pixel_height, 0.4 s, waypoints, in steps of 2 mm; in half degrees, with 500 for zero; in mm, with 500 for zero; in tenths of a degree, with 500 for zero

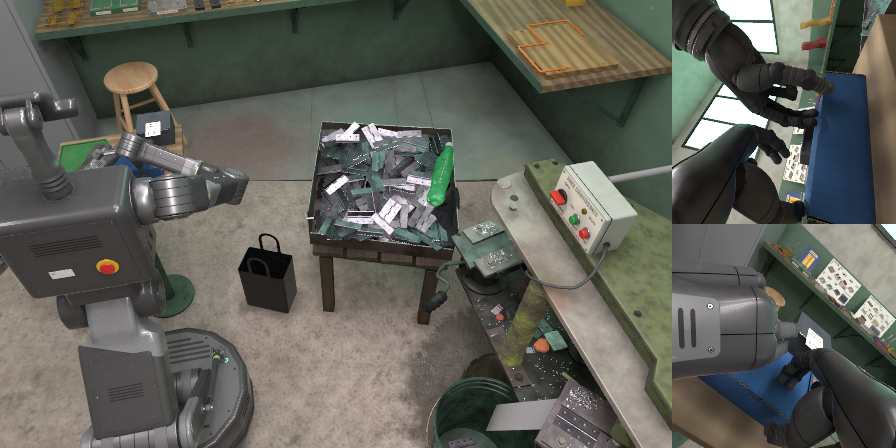R -667 1134 1290, -4 99 13, -26 -14 96, 48, tips 15 15 124, 24 77 125, 7 78 125, -10 40 66, -21 39 59. L -763 1114 1314, -17 49 85, -72 53 -45, 54, tips 15 -11 125, 24 -80 125, 6 -80 125, -10 -40 66, -22 -39 59. Base. Camera 2017, -2 74 67, 100 2 0

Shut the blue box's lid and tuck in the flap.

R142164441500500500498t500502500i500498500m500498500r500500501l500500500 L113156450499500500502t505503500i500502500m500501500r500500499l500499500 B500500500
